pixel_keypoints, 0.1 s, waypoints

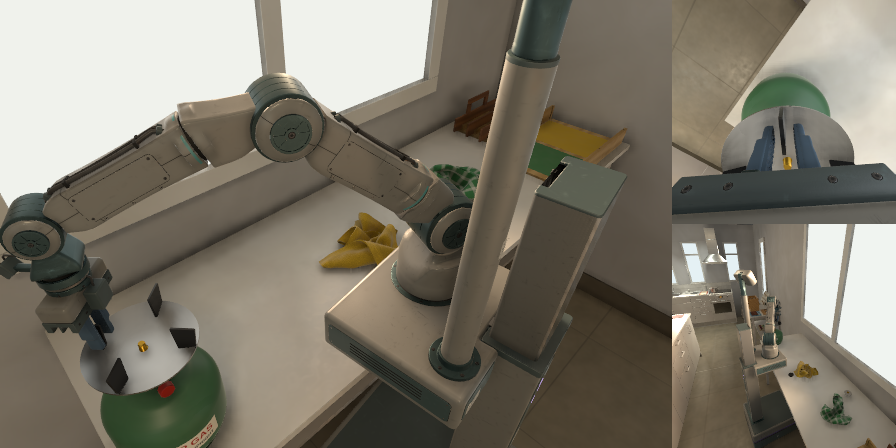R -380 178 732, 6 78 62, 5 -62 78, 22. Base. Camera 1650, -1 -78 -62

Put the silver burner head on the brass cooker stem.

R229548471255648473267618474 B500500500
